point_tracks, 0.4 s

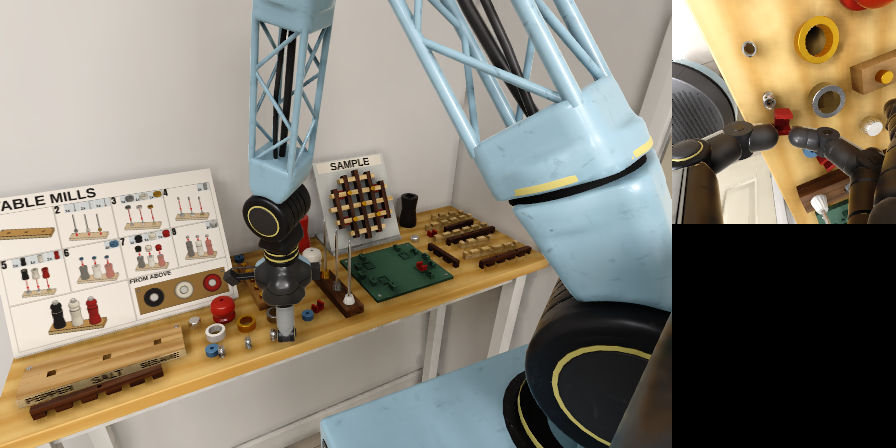R -96 196 779, -2 80 60, -10 -60 79, 9, tips 0 -18 158, 30 107 170, 0 15 160, -30 105 172. Base. Camera 547, -1 -90 -44
0: (282.9, 278.4, 0.706)
1: (286.8, 327.6, 0.767)
2: (286.7, 315.9, 0.790)
3: (0.000, -0.018, 0.158)
4: (0.030, 0.107, 0.170)
5: (0.000, 0.015, 0.160)
6: (-0.030, 0.105, 0.172)
base: (0.000, 0.000, 0.000)

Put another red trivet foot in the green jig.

0: (286.5, 239.9, 0.676)
1: (288.4, 292.5, 0.740)
2: (285.9, 285.2, 0.755)
3: (0.000, -0.012, 0.155)
4: (0.030, 0.098, 0.175)
5: (0.000, 0.006, 0.156)
6: (-0.030, 0.095, 0.176)
